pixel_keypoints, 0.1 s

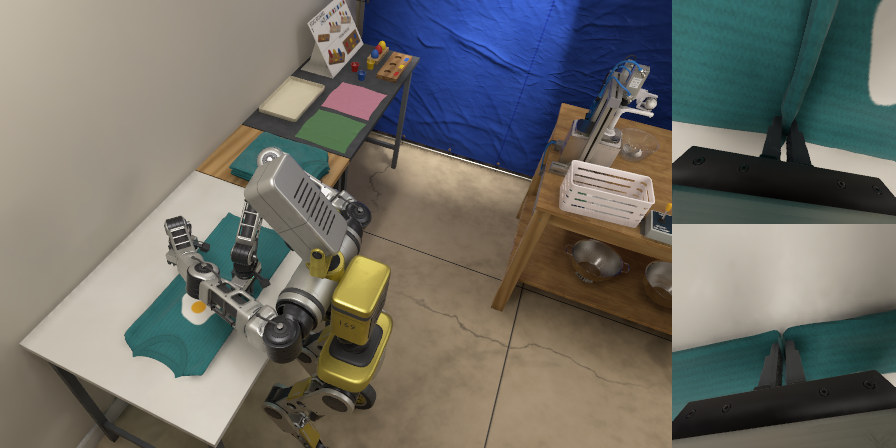R -288 232 1645, -4 68 73, -41 65 -64, 7. L -508 153 1707, -4 69 72, -41 65 -64, 8. Base. Camera 1385, 4 -68 -73

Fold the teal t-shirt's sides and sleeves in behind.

R409567497414598495411604499 L345529496350565498353560494 B500500500
